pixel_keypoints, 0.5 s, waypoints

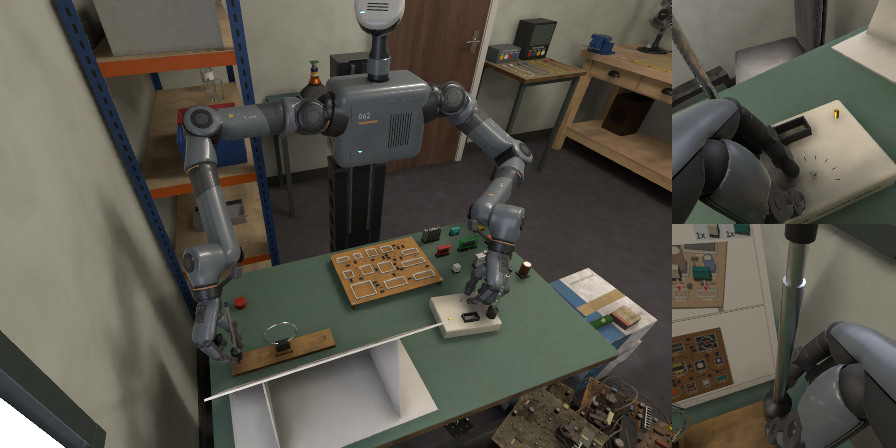R -233 292 819, 49 74 46, -38 65 -65, 7, tips 15 30 123, 25 64 125, 6 44 70, -13 41 62. L 359 191 946, -41 69 60, -14 -70 70, 3, tips 17 -31 123, 25 -59 125, 6 -44 75, -13 -40 66. Base. Camera 797, -1 -77 -63

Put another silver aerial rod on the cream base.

R369584500405630499401641504t505514496i499486495m500500494r500501495 L662571512630603515634618510t499500500i501498501m500500500r500500500 B500500500
